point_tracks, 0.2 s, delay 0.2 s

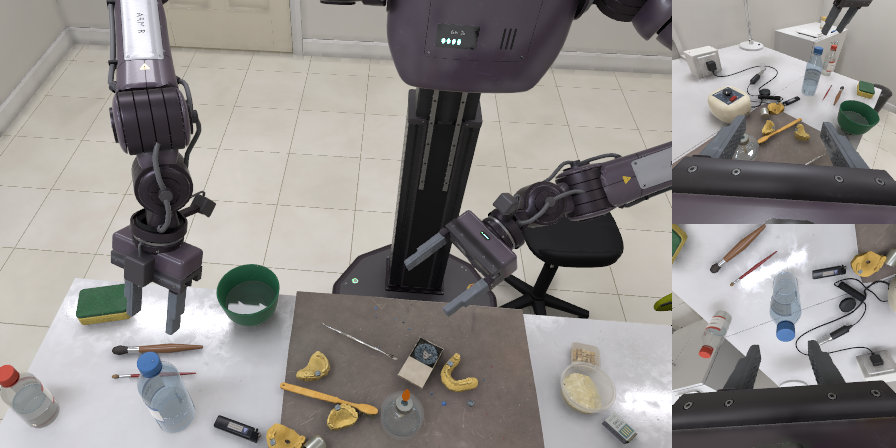R -254 126 763, -20 87 45, 90 34 -25, 55. L 146 92 839, -81 59 -6, -51 -64 57, 88. Camera 913, 0 -66 -75
0: (157.1, 240.2, 0.708)
1: (130.6, 303.5, 0.772)
2: (175.0, 324.3, 0.753)
10: (492.3, 237.2, 0.846)
11: (409.6, 259.0, 0.871)
12: (452.6, 309.1, 0.808)

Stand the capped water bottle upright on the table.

0: (160.7, 237.2, 0.711)
1: (131.9, 301.6, 0.772)
2: (176.3, 322.6, 0.753)
10: (492.2, 237.6, 0.846)
11: (409.5, 259.4, 0.870)
12: (452.4, 309.5, 0.808)
